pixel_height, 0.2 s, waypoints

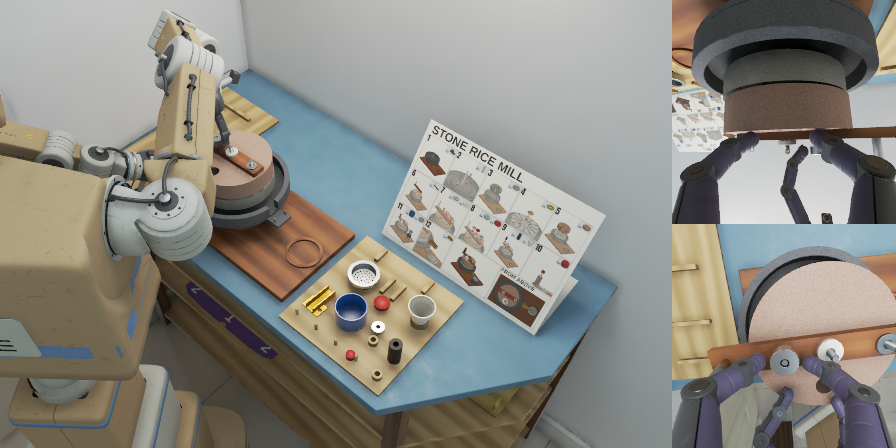R -271 1008 1106, 2 100 0, 65 -1 -76, 35, tips 0 -26 146, 0 26 146. L -297 1031 1032, 77 46 45, -51 0 86, 50, tips 0 34 146, 0 -33 147. Base. Camera 1229, 0 77 64, 100 0 0

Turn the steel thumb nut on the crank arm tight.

R214135222498401500501t500500500i500499500 L200166197500500501502t500500500i500499500 B500500501
